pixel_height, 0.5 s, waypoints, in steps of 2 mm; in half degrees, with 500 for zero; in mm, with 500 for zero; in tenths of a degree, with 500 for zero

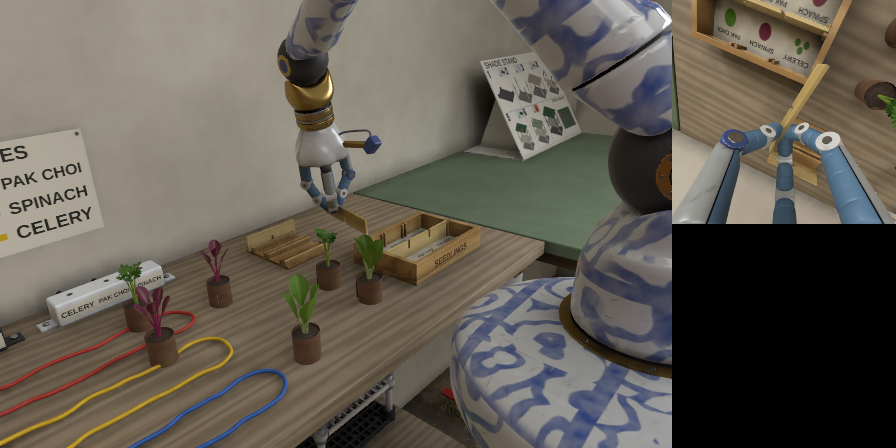R -21 290 820, 12 97 20, -80 21 -57, 0, tips 0 -10 146, 5 4 146, -6 5 145. Base. Camera 1186, -2 37 93, 100 5 0

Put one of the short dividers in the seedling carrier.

R386209445503484498505t500516491i484487487m516489488 B500500500
